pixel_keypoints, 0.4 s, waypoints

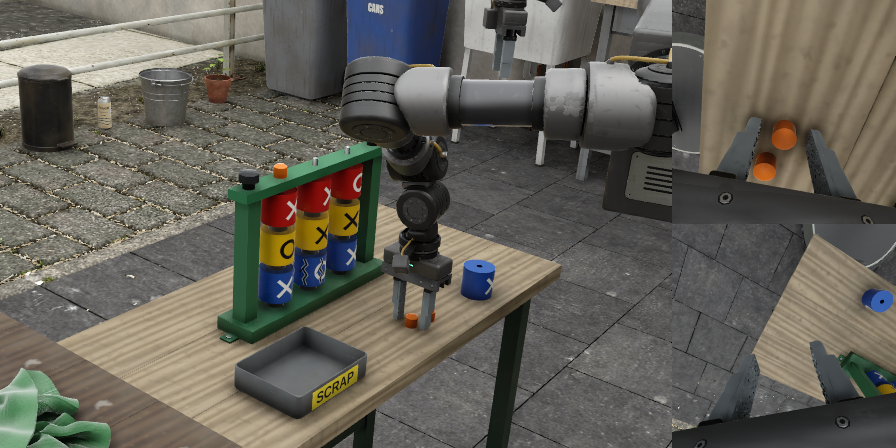R 325 -307 1870, -6 92 38, 7 38 -92, 50. L 130 159 1633, -6 92 38, -79 -28 55, 44. Base. Camera 783, 6 -92 -38

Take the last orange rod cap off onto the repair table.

R671174500 L551411464 B500500500
